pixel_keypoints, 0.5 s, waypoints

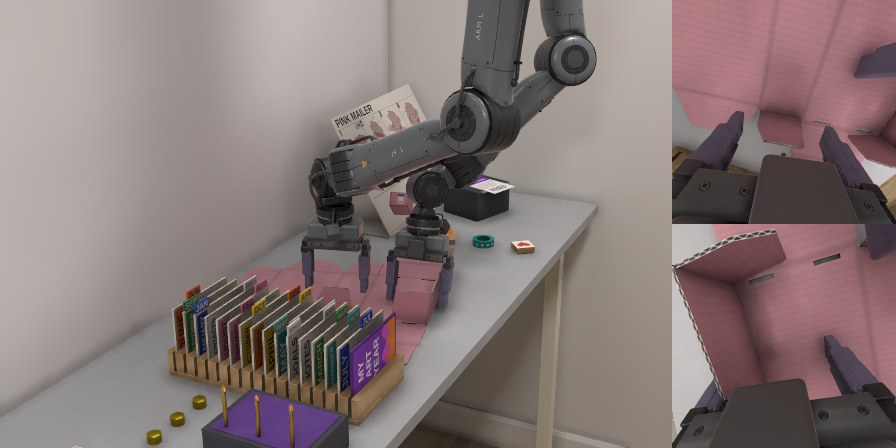R 156 139 1804, -8 99 11, -94 -11 33, 94. L 1 109 1747, 2 94 34, 97 6 -22, 94. Base. Camera 1552, -3 -94 -34

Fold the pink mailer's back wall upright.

R585524504612619503555613504 L499517505529613501472601509 B500500500
